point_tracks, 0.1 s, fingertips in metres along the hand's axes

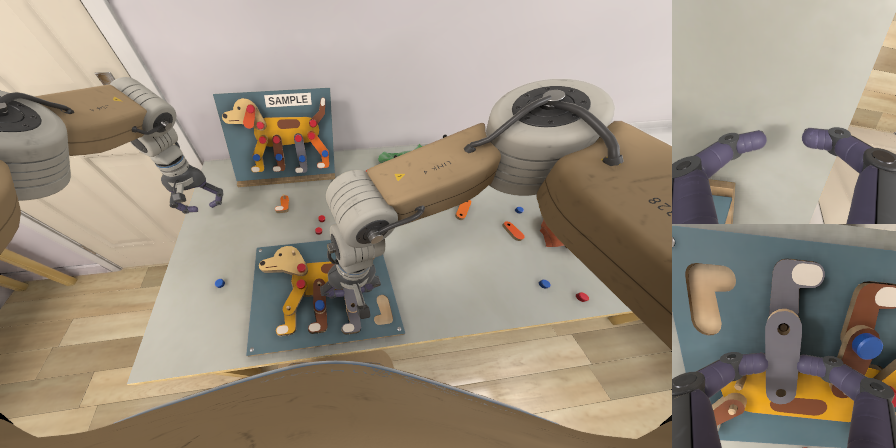R 30 162 525, 0 59 81, -98 14 -10, 23, tips 0 -21 130, 0 18 130. L -379 -44 650, -1 59 81, -94 27 -21, 31, tips 0 24 131, 0 -23 131. Base. Head 0 53. Camera 553, 0 -59 -81
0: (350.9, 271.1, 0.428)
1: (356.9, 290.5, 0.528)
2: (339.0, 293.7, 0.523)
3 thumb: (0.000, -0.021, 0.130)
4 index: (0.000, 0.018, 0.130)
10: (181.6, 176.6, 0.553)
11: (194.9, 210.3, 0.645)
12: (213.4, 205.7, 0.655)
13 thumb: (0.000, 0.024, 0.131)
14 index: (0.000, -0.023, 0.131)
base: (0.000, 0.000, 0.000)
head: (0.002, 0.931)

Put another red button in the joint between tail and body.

0: (350.8, 272.2, 0.432)
1: (353.7, 291.8, 0.531)
2: (342.1, 293.9, 0.528)
3 thumb: (0.000, -0.013, 0.126)
4 index: (0.000, 0.004, 0.123)
10: (181.6, 176.6, 0.553)
11: (194.8, 210.3, 0.645)
12: (213.5, 205.7, 0.655)
head: (0.004, 0.931)
